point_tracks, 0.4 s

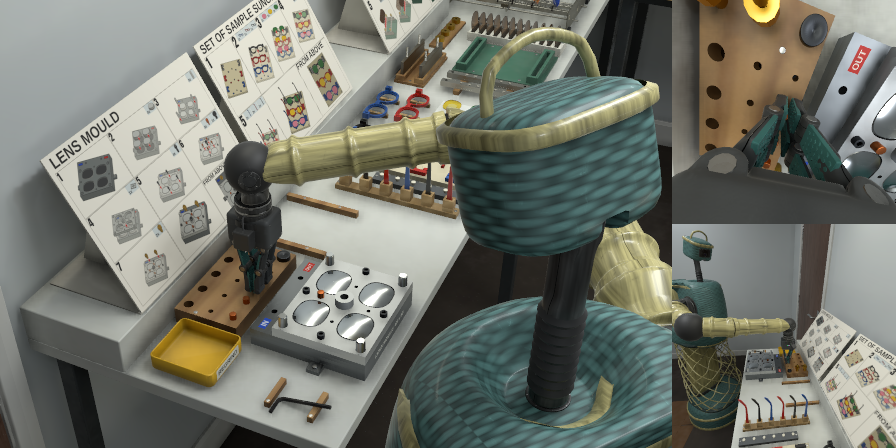R -138 95 1671, 1 81 59, 91 24 -34, 5. Base. Camera 1115, -1 -81 -59
0: (253.5, 221.8, 1.600)
1: (251.4, 274.8, 1.675)
2: (263.6, 278.3, 1.667)
base: (0.000, 0.000, 0.000)

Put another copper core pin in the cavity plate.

0: (255.2, 202.8, 1.575)
1: (254.1, 257.8, 1.649)
2: (264.1, 260.6, 1.642)
